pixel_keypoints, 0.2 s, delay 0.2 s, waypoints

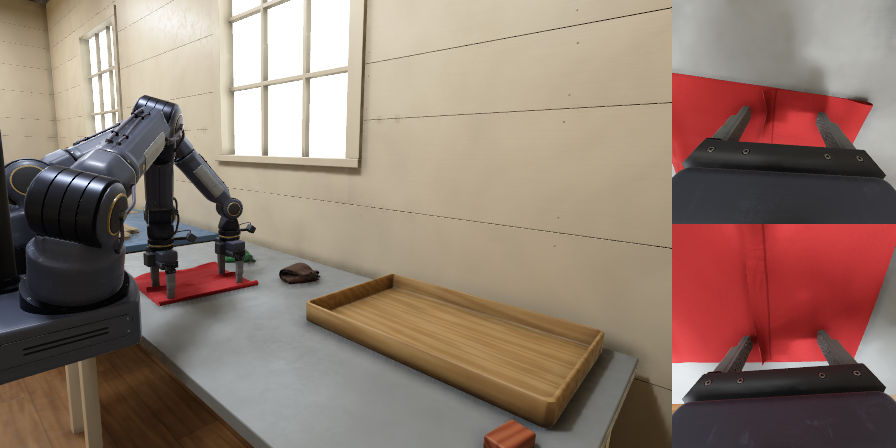R -503 189 1149, -3 98 18, 72 15 -68, 95. L -347 168 1297, -3 98 17, 72 14 -68, 95. Base. Camera 1208, 3 -99 -17

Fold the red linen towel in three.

R324535508319587505333601511 L392520507401579510384568504 B500500500
